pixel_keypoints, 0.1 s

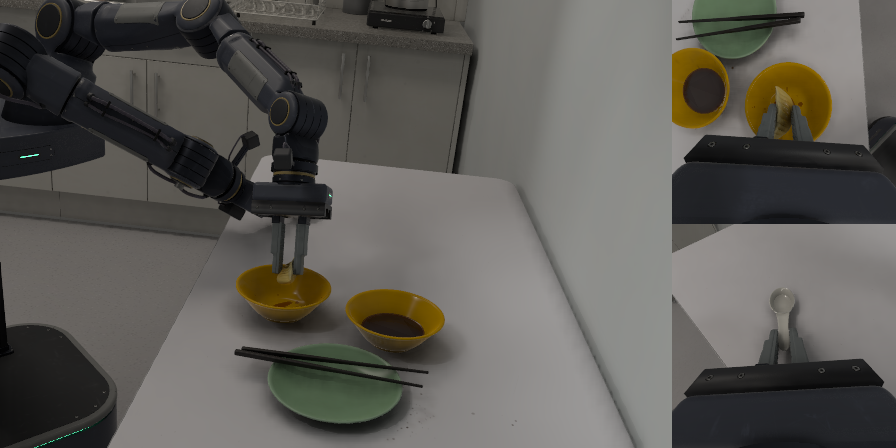R -116 -21 1404, 54 36 76, 69 33 -65, 15. L -70 62 1101, -6 99 -10, -97 -4 22, 21. Camera 1308, 9 -92 -38

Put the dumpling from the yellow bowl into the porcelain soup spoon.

R396444500432478499442485501 L458423497440542496464544497
